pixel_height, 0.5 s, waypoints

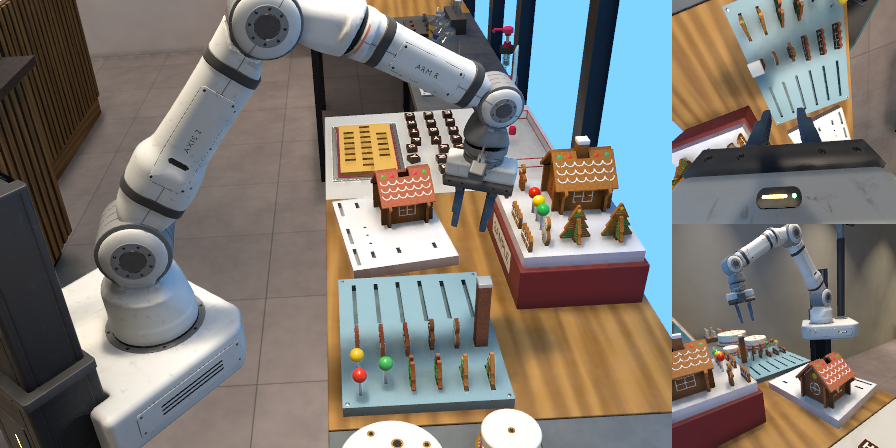R 188 657 1021, -13 99 4, -97 -14 22, 36. Base. Camera 874, -3 54 84, 100 6 0

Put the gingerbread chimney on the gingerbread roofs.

R484271155497472485500
